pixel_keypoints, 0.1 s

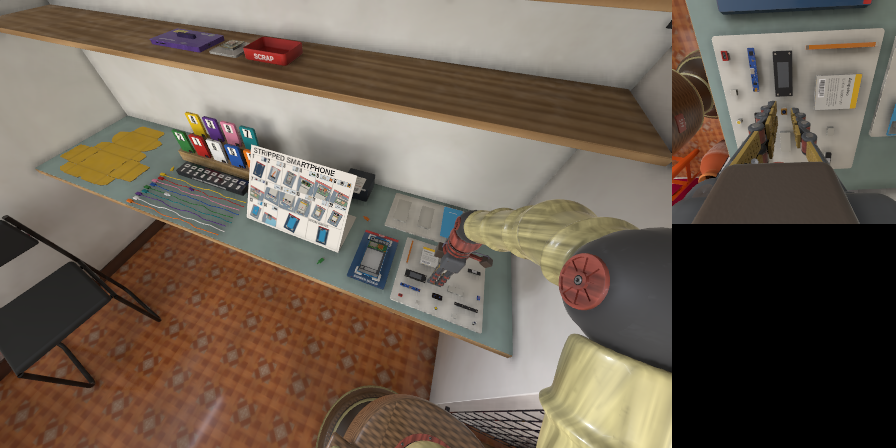R 332 174 819, 0 60 80, 38 -74 56, 22. Camera 1614, 0 -61 -79

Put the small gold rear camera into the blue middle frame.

R612551503
